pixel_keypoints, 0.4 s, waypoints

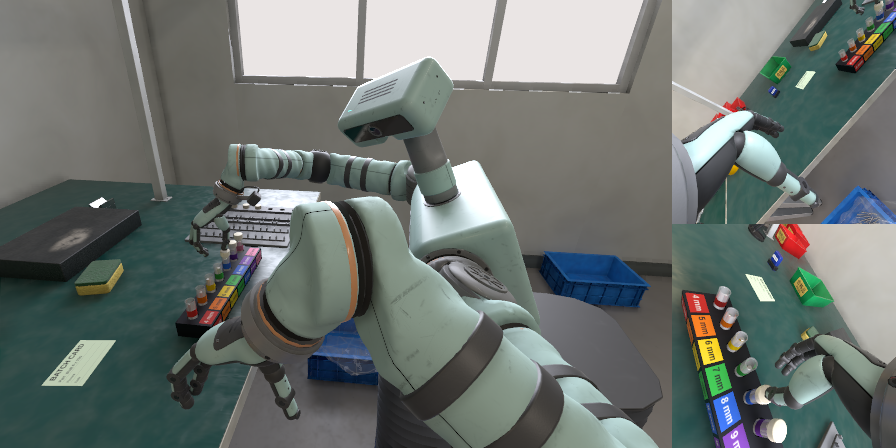R -268 54 802, 5 89 46, -93 21 -30, 27, tips 12 20 104, 20 59 105, 5 59 106. L -90 165 342, -1 90 44, 98 10 -17, 81, tips 13 10 103, 18 -89 104, 3 -90 105. Base. Camera 494, 1 -90 -44

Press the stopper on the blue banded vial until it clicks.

R368469509t500500500i500500500m500500500 L387607501 B500500500
